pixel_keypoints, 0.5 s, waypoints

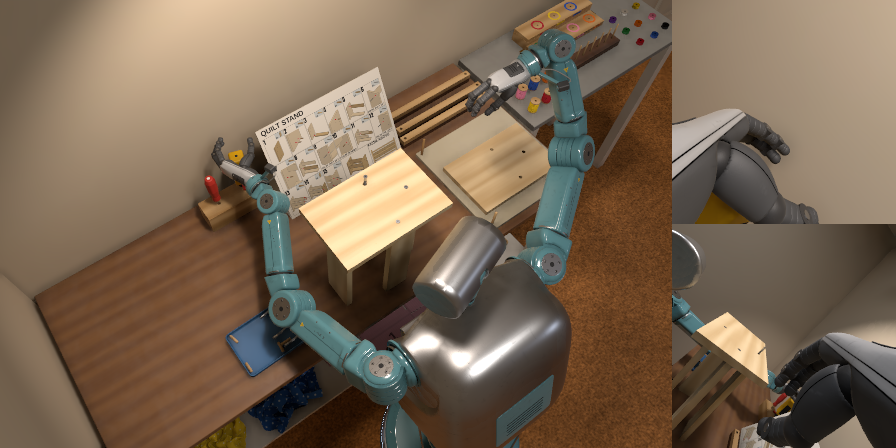R 353 -275 1481, -43 63 64, -79 7 -60, 38, tips 15 20 124, 21 73 126, 4 73 126. L -278 -225 1683, -5 -86 51, 100 -5 2, 64, tips 15 -7 125, 21 -86 126, 4 -86 125. Base. Camera 2397, -2 -51 -86

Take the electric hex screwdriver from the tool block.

R674271500650330498637329501t500499500m500500499 L401451541416398539390400540t500500500i500500500m500500500 B500500500
